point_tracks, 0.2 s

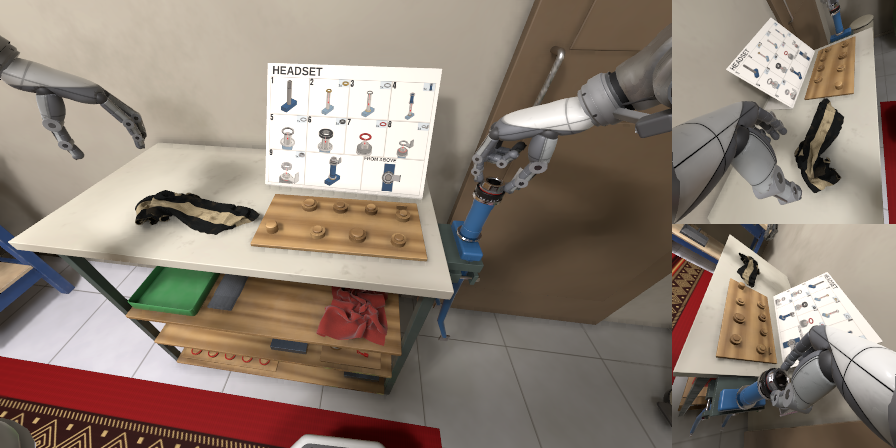R 281 -77 447, 1 68 74, -79 -45 43, 20, tips 14 25 134, 16 76 136, 7 47 80, -11 44 71. L -435 -148 483, 0 74 67, -82 38 -42, 81, tips 11 -2 134, 25 -100 136, 7 -100 135, -11 -100 131. Base. Head 5 42. Camera 391, 0 -74 -67
0: (532.3, 111.4, 0.359)
1: (506.3, 183.7, 0.439)
2: (482.5, 175.2, 0.456)
3: (0.014, 0.025, 0.134)
4: (0.016, 0.076, 0.136)
5: (0.007, 0.047, 0.080)
6: (-0.011, 0.044, 0.071)
10: (61.6, 73.8, 0.402)
11: (73.5, 152.4, 0.461)
12: (137.6, 139.0, 0.504)
13: (0.011, -0.002, 0.134)
14: (0.025, -0.100, 0.136)
15: (0.007, -0.100, 0.135)
16: (-0.011, -0.100, 0.131)
base: (0.000, 0.000, 0.000)
head: (0.088, 0.732)

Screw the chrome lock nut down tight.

0: (528.0, 111.0, 0.360)
1: (503.2, 184.8, 0.436)
2: (484.5, 174.0, 0.459)
3: (0.015, 0.030, 0.133)
4: (0.017, 0.068, 0.135)
6: (-0.011, 0.044, 0.070)
10: (61.5, 73.9, 0.402)
11: (73.6, 152.4, 0.462)
12: (137.6, 139.0, 0.504)
13: (0.011, -0.001, 0.134)
14: (0.025, -0.100, 0.135)
